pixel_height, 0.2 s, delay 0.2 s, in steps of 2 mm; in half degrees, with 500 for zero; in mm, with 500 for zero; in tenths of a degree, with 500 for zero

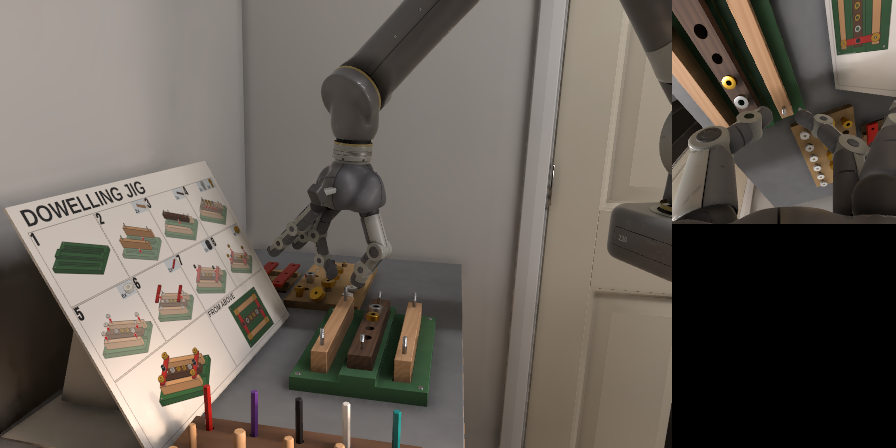R 18 277 865, -4 100 4, -81 -6 58, 29, tips 0 -27 176, 30 124 158, 0 25 178, -30 123 158. Base. Camera 1243, 0 23 97, 100 -2 0

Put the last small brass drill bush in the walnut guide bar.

R312255481499568500499t500500500i500502498m500501500r500503497 B500500500
